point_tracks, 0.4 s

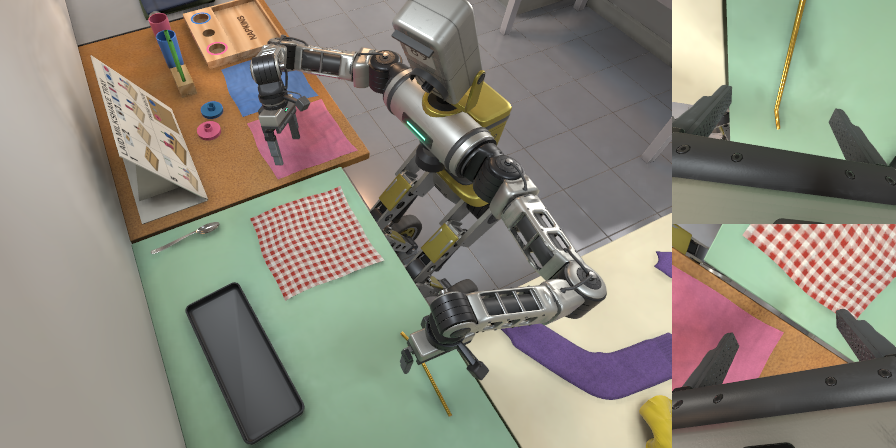R -125 -197 1200, 17 74 65, -29 66 -69, 110. L 193 264 938, 1 56 83, -92 32 -21, 110. Base. Camera 1022, -1 -55 -83
0: (274.7, 103.7, 1.122)
1: (295.2, 132.7, 1.245)
2: (276.8, 160.7, 1.155)
10: (442.0, 332.9, 0.838)
11: (402.1, 367.1, 0.924)
12: (459.1, 342.3, 0.951)
base: (0.000, 0.000, 0.000)

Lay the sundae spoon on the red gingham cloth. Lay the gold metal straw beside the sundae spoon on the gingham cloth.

0: (273.7, 105.1, 1.121)
1: (295.2, 134.5, 1.242)
2: (274.2, 162.1, 1.154)
10: (442.1, 333.0, 0.838)
11: (402.3, 367.1, 0.924)
12: (459.3, 342.3, 0.951)
